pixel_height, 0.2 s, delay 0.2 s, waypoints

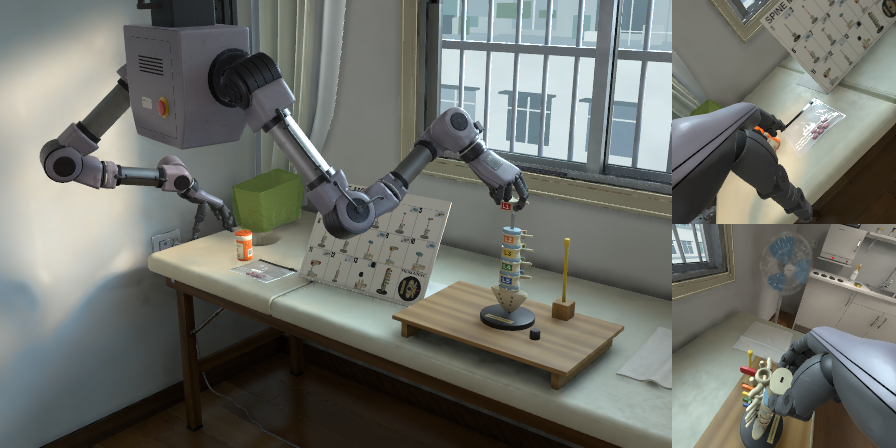R 390 515 1778, 24 93 28, 75 0 -66, 34, tips 15 21 124, 23 70 125, 5 70 125, -12 43 56, -28 40 51. L -369 721 2219, 0 100 0, -80 0 -61, 96, tips 15 12 123, 26 -105 124, 5 -106 125, -16 -106 122, -40 -102 103. Base. Camera 866, 0 30 95, 100 1 0

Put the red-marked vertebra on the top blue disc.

R512203347500499500485t501510498i499495499m500495498r500499501l500500500 L211230145m500500500 B500500500
